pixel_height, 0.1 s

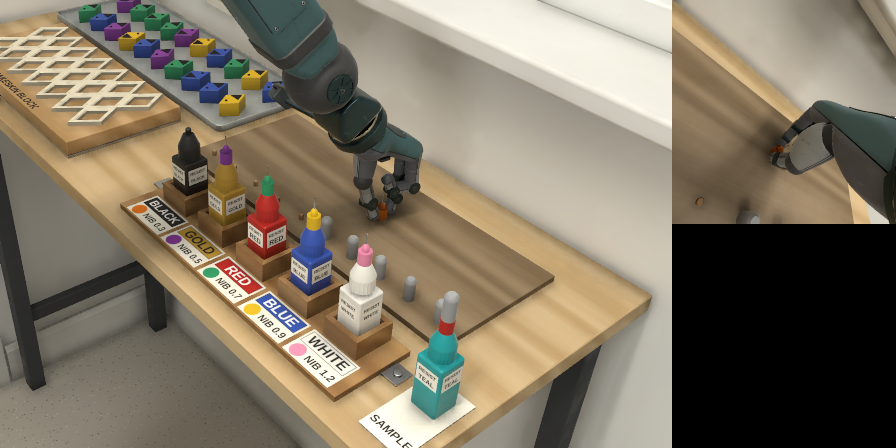R 90 583 856, 0 100 0, 82 0 57, 2, tips 15 34 124, 16 58 126, 6 44 73. Camera 606, 3 58 81, 100 -6 0

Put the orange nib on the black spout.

R367195038500497500498t501509498i501493498m500500497
